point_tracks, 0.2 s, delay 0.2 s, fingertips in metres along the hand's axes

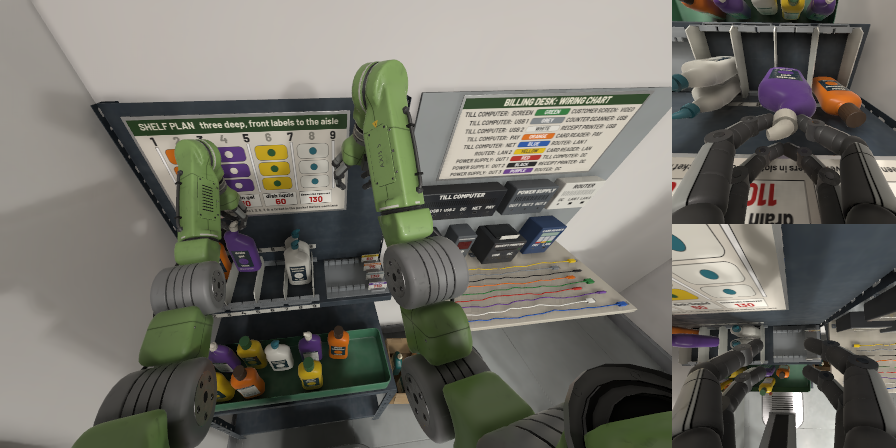R 48 -119 605, -10 43 90, 99 -2 13, 45, tips 18 -30 147, 18 30 146, -18 30 147, -18 -30 147. L -329 -5 728, -2 61 79, -100 7 -7, 20, tips 18 19 146, 18 -17 146, -18 -5 145, -18 5 145. Base. Camera 1692, 0 -76 -66
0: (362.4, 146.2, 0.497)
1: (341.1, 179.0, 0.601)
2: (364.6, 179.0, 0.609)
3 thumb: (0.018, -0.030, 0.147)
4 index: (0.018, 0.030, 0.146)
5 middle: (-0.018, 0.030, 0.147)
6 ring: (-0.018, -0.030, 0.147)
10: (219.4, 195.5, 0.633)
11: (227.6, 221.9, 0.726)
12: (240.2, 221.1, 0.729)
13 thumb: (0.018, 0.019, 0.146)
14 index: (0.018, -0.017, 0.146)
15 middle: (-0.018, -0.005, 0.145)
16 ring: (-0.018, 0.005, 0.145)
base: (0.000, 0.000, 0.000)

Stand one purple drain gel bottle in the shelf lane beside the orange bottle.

0: (362.6, 146.1, 0.496)
1: (341.2, 179.0, 0.599)
2: (364.7, 179.1, 0.608)
10: (213.4, 191.0, 0.657)
11: (224.5, 216.3, 0.753)
12: (232.1, 215.8, 0.755)
13 thumb: (0.018, -0.003, 0.136)
14 index: (0.018, 0.016, 0.128)
15 middle: (-0.018, 0.024, 0.126)
16 ring: (-0.018, -0.025, 0.126)
